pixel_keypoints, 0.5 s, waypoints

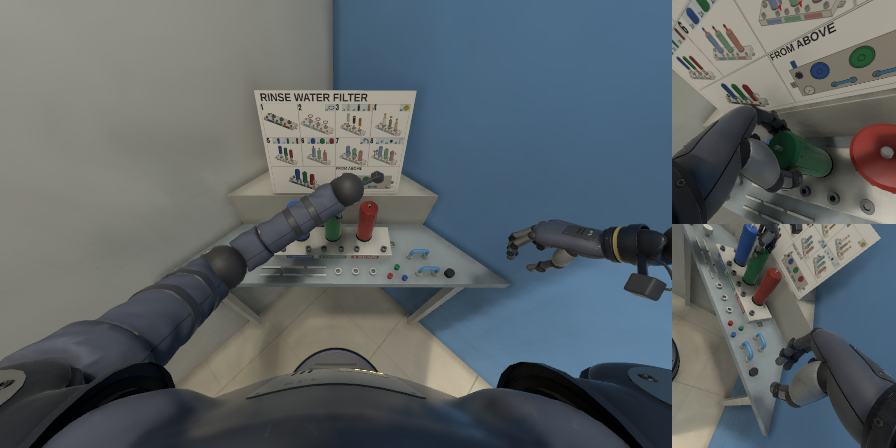R 417 80 498, 0 57 82, -61 -65 45, 25, tips 15 27 125, 23 66 126, 7 67 126, -10 41 66, -21 39 60. L -13 -45 713, 0 57 82, 50 71 -50, 54, tips 15 -8 124, 24 -77 126, 6 -78 125, -10 -40 66, -21 -39 60. Base. Head 0 55. Camera 737, 0 -57 -82

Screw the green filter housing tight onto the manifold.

R731508501t500500500i500501500m500500500r500500500l500500500 L495437500498487504493468496t501479498i499510498m500510497r500500495l501499496 B500500499
